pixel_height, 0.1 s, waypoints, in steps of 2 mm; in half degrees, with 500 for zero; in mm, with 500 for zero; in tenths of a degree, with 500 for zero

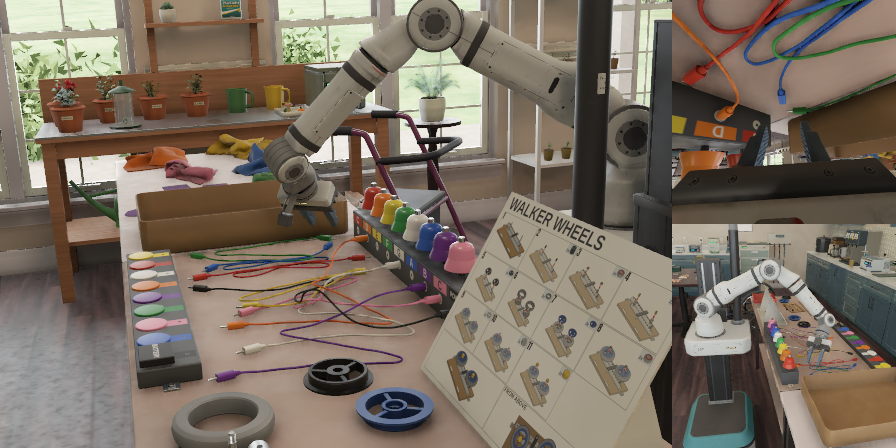R -47 431 1671, 27 71 65, -92 0 38, 41. Base. Camera 1302, -1 26 97, 100 4 0

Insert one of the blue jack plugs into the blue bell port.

R322220434500501500500 B500500500
